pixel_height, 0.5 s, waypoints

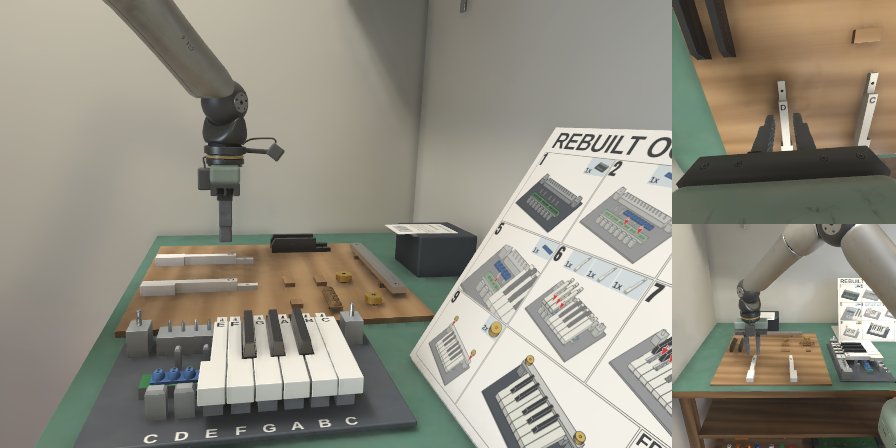R -186 197 826, 0 100 -1, 22 -1 -98, 25. Base. Camera 262, 1 21 98, 100 -4 0

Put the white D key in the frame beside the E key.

R225254024501500500500 B500500500
